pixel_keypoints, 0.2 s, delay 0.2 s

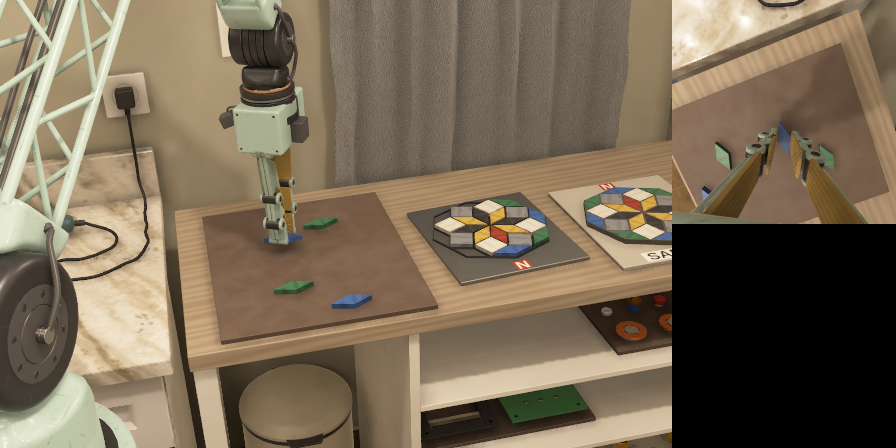R -96 4 1548, 6 88 48, 30 -47 83, 25. Camera 792, -6 -88 -48

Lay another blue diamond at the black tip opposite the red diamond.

R475379503477480505483464502
